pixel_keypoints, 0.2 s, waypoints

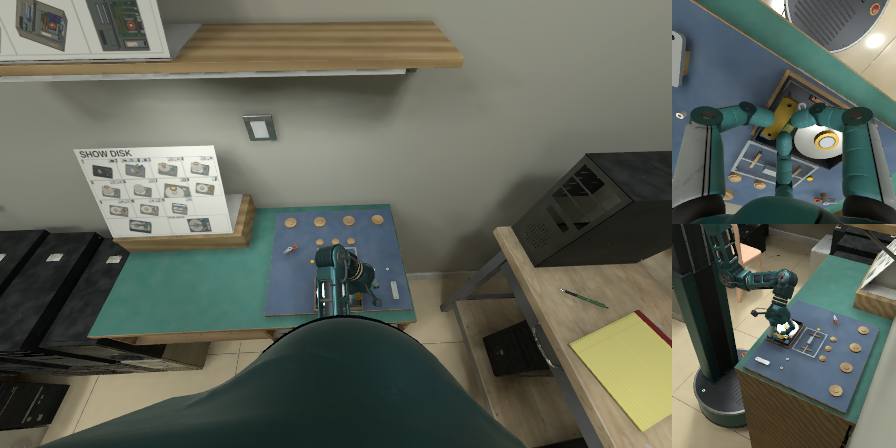R 62 218 782, 1 59 81, -100 4 -2, 22, tips 0 -21 137, 16 9 136, -16 9 136. Base. Head 7 54. Camera 1673, 0 -59 -81

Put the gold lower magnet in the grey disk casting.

R519578507522600507514600508t500503498i498499499m502499499 B500500500
